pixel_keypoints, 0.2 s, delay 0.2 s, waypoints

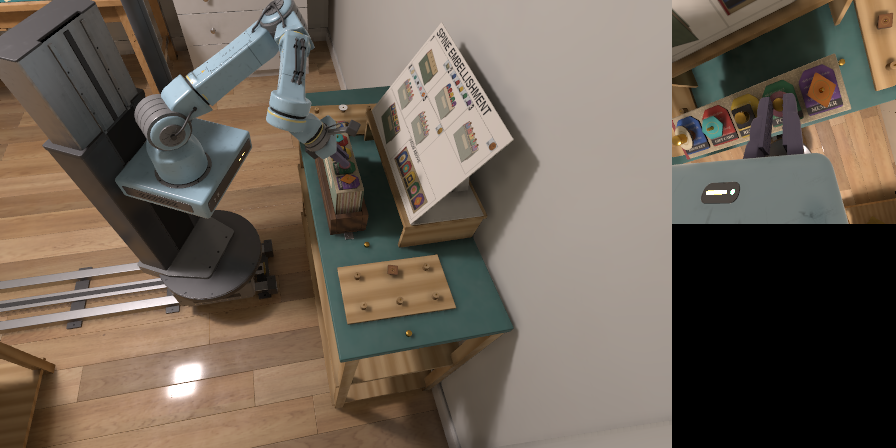R 19 -154 917, 62 44 66, 1 83 -56, 13. Base. Camera 1670, 4 -55 -83

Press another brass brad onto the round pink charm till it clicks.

R475361499507395502507414498 B500500500
